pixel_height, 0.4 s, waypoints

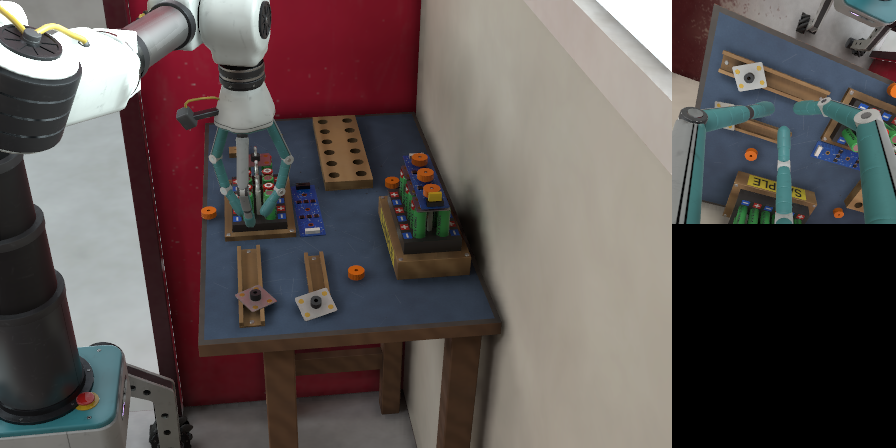R -125 684 1084, 0 100 1, 4 -1 100, 25, tips 0 -19 199, 16 9 200, -16 9 200. Camera 804, 0 55 84, 100 1 0

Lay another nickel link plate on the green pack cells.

R253269060499520500499t500500500i500500500m500499500
